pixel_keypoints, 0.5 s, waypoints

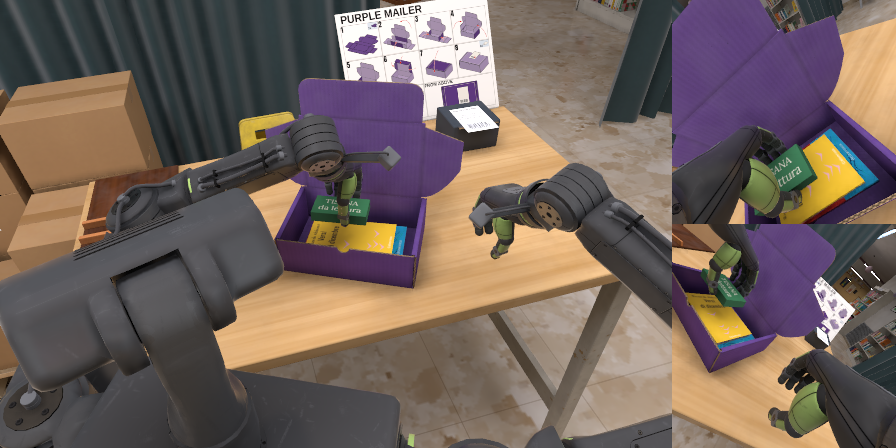R 251 25 797, 3 67 74, -21 -72 66, 35, tips 15 22 124, 21 72 126, 4 71 125, -13 71 122, -28 74 109. L 23 -30 885, 6 76 65, -24 64 -73, 50, tips 15 -14 125, 21 -79 125, 4 -79 125, -13 -79 121, -27 -76 109. Base. Camera 1461, -6 -76 -64

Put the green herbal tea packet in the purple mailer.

R668442500658539502646505498t500499500m500500500r500500500l501500500 L517418541515510544522483530t500487498i500507499m500504499r500501500l500500500 B500500500
